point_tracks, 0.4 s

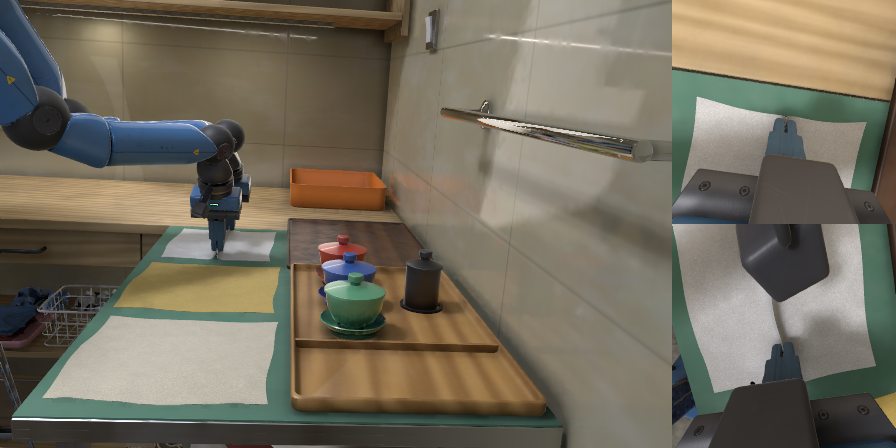R -243 39 1304, -7 84 54, 100 5 5, 2. L -250 -2 1488, -7 84 54, 100 5 5, 2. Base. Camera 1159, 6 -97 -22
0: (215.1, 191.4, 1.239)
1: (211.7, 241.7, 1.303)
2: (222.3, 242.2, 1.304)
10: (227.5, 177.5, 1.423)
11: (233.3, 222.4, 1.489)
12: (224.0, 221.9, 1.488)
base: (0.000, 0.000, 0.000)

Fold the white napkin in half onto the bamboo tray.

0: (215.0, 174.3, 1.229)
1: (212.1, 225.2, 1.295)
2: (222.0, 225.7, 1.296)
10: (227.9, 162.1, 1.414)
11: (233.4, 207.6, 1.481)
12: (224.8, 207.1, 1.480)
